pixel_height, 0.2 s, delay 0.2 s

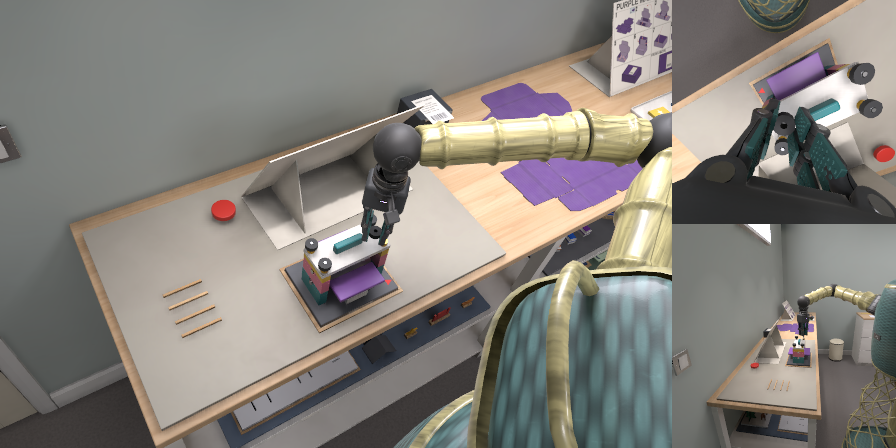R 169 883 702, -1 100 0, -97 -1 22, 23. Base. Camera 1097, 8 78 62, 100 -10 0

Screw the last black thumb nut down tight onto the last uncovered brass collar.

R385231202500492499491 B500500500
